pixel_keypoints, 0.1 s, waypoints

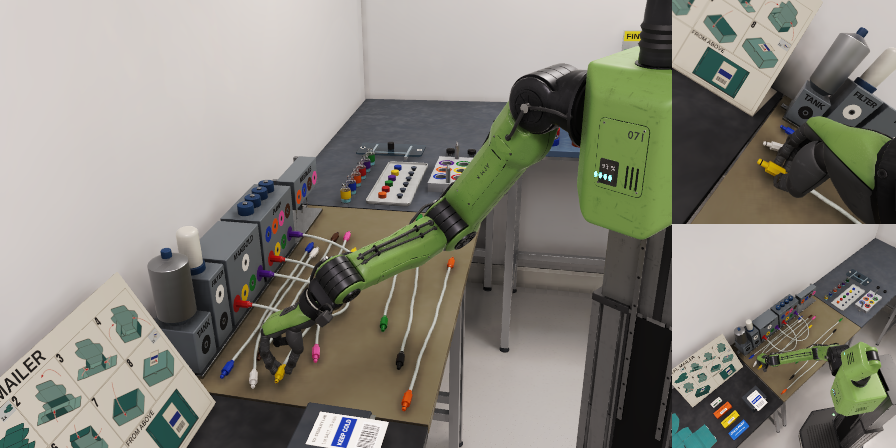R -103 270 1371, -2 92 38, -96 -13 25, 8, tips 15 35 124, 24 59 125, 7 57 125, -10 41 57. Base. Camera 1720, -6 -90 -43

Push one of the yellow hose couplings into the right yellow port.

R441613485447699486436697485t502520493i498491497m498490495r500500499
